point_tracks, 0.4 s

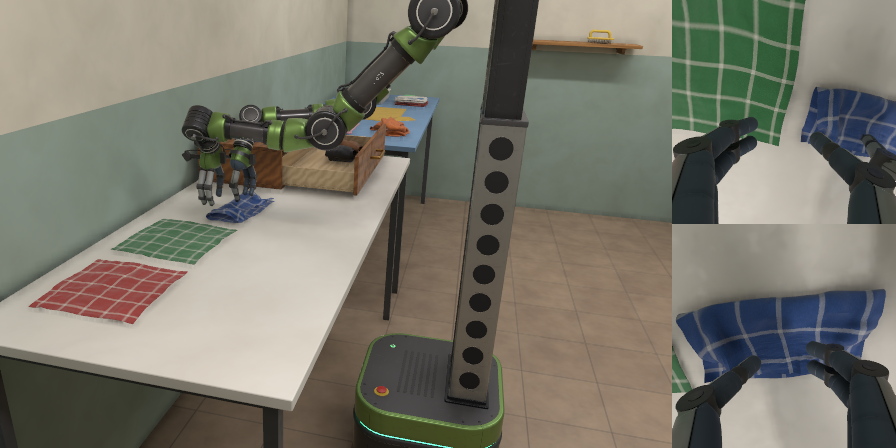R -297 -97 1806, -3 93 37, 35 -34 87, 49, tips 0 -34 146, 12 32 147, -12 33 147. L -356 -82 1644, -4 93 37, 23 -35 91, 57, tips 0 37 146, 12 -36 147, -12 -37 147. Base. Camera 642, 3 -93 -37
0: (240.6, 155.9, 1.762)
1: (236.5, 195.7, 1.776)
2: (247.2, 189.4, 1.836)
3: (0.000, -0.034, 0.146)
4: (0.012, 0.032, 0.147)
5: (-0.012, 0.033, 0.147)
10: (210.6, 154.5, 1.599)
11: (217.9, 190.7, 1.678)
12: (206.8, 198.9, 1.609)
13: (0.000, 0.037, 0.146)
14: (0.012, -0.036, 0.147)
15: (-0.012, -0.037, 0.147)
base: (0.000, 0.000, 0.000)

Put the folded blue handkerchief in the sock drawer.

0: (241.2, 158.0, 1.762)
1: (237.0, 197.9, 1.776)
2: (247.8, 191.4, 1.837)
5: (-0.012, 0.032, 0.147)
10: (210.6, 154.5, 1.599)
11: (218.0, 190.7, 1.679)
12: (206.7, 198.9, 1.609)
